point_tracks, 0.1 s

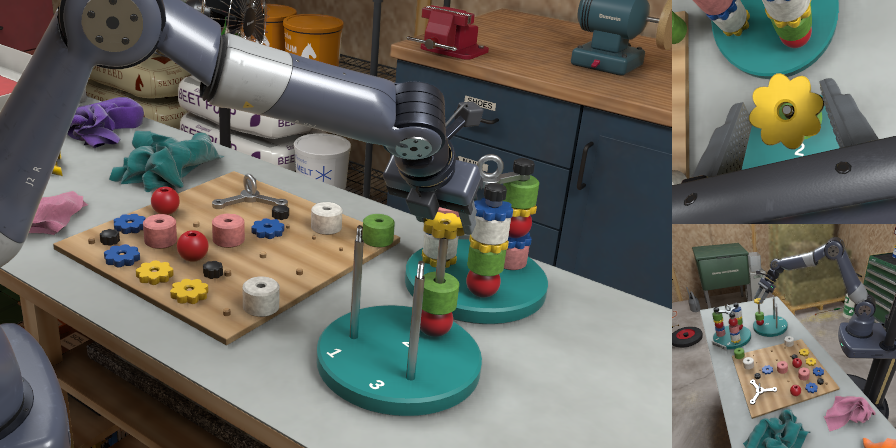R 145 -8 1146, 27 48 84, 88 25 -42, 57. Base. Camera 719, 4 -89 -45
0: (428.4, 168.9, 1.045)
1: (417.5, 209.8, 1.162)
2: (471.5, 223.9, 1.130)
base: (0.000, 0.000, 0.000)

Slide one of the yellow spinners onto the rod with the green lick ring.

0: (426.8, 188.9, 1.057)
1: (419.6, 228.3, 1.171)
2: (466.2, 240.9, 1.143)
